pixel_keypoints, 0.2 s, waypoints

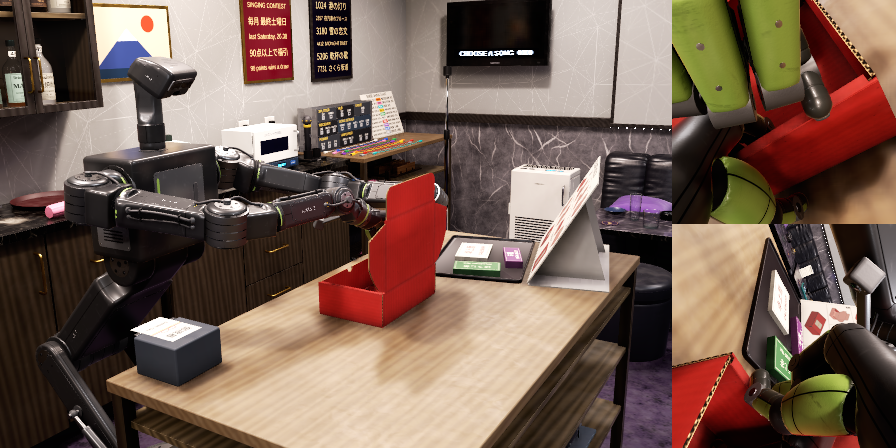R 151 68 1735, 56 82 12, 46 -43 77, 0, tips 44 52 111, 21 43 63, 5 40 64, -10 38 59, -22 37 55. L 186 145 1734, 3 97 23, 49 -22 85, 26, tips 15 -26 125, 21 -66 125, 4 -68 125, -12 -68 122, -28 -69 109. Base. Camera 592, -3 -97 -25

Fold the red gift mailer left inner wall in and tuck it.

R532472496558534496561528496t498499500i500500500m500500500r500500500l500500501 L573521501578585503569595499t500500500i499495502m500500500r500500500l500500500 B500500500
